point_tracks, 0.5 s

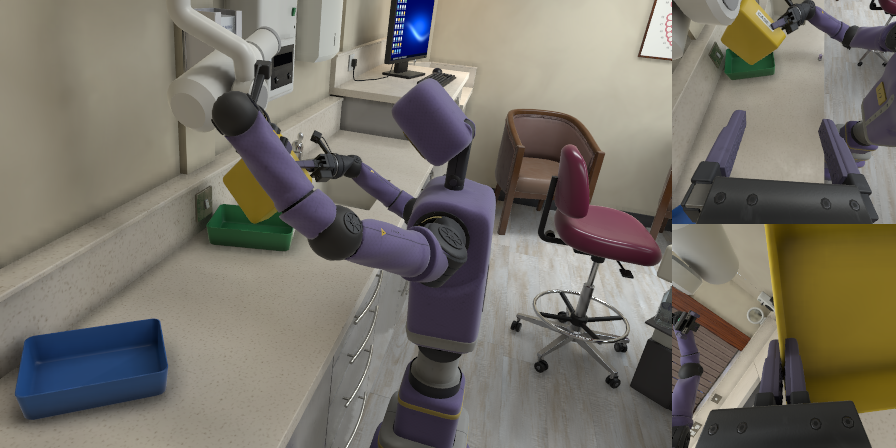R -98 -149 1379, -79 6 -61, -55 36 75, 3. L -121 -141 930, 11 7 99, 94 30 -13, 68. Camera 713, 8 -91 -41
0: (334.0, 165.2, 1.452)
1: (299.1, 162.8, 1.370)
2: (294.7, 166.8, 1.387)
10: (245.7, 123.9, 0.811)
11: (288.6, 149.0, 0.925)
12: (241.5, 134.4, 0.936)

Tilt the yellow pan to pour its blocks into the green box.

0: (341.6, 174.3, 1.500)
1: (310.9, 161.9, 1.415)
2: (306.2, 165.7, 1.427)
10: (245.7, 123.9, 0.812)
11: (288.6, 149.0, 0.925)
12: (241.4, 134.4, 0.936)
